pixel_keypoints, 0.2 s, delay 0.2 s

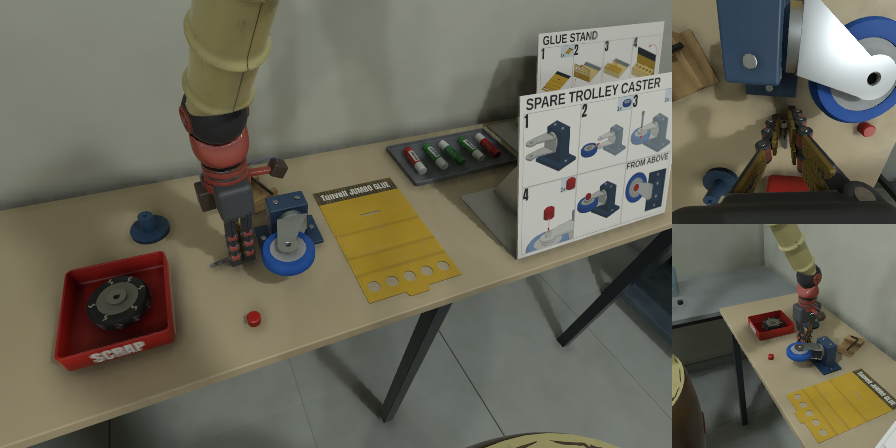R -174 48 695, -6 69 72, 47 66 -59, 12. Base. Camera 562, 6 -69 -72

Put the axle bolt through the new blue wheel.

R387408401398488411401500420 B500500500
